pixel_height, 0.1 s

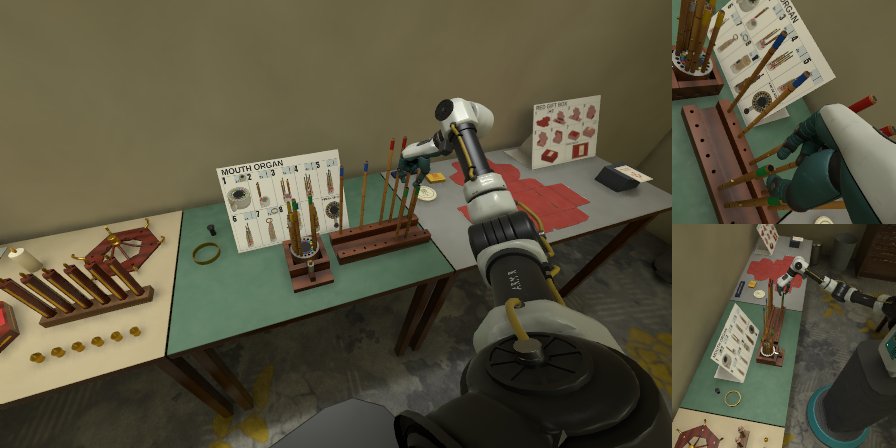R 212 464 654, 0 100 -1, -83 0 56, 9, tips 15 30 124, 15 65 126, 6 43 74, -10 40 66, -21 39 60. Base. Head -32 44. Camera 762, 0 70 72, 100 0 0

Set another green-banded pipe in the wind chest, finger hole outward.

R407184283501501499499t500500500i500500500m500500500r500500500l501500500 B500500500
